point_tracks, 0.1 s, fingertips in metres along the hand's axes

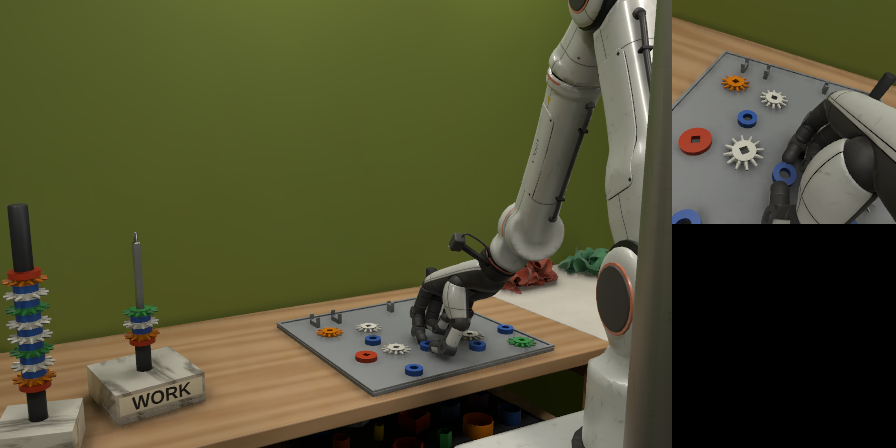R 162 224 1190, -31 95 6, -35 -17 92, 13, tips 25 41 154, 25 88 156, 9 62 104, -14 57 93, -30 56 84. Base. Camera 448, -1 -98 -19
0: (447.8, 285.3, 1.183)
1: (430.3, 352.0, 1.175)
2: (421.5, 345.7, 1.205)
3 thumb: (0.025, 0.041, 0.154)
4 index: (0.025, 0.088, 0.156)
5 middle: (0.009, 0.062, 0.104)
6 ring: (-0.014, 0.057, 0.093)
7 little: (-0.030, 0.056, 0.084)
base: (0.000, 0.000, 0.000)

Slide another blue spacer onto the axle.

0: (447.7, 285.4, 1.183)
1: (428.5, 350.9, 1.181)
2: (423.1, 347.0, 1.199)
3 thumb: (0.025, 0.045, 0.153)
4 index: (0.025, 0.084, 0.154)
5 middle: (0.009, 0.061, 0.100)
6 ring: (-0.014, 0.057, 0.090)
7 little: (-0.029, 0.057, 0.080)
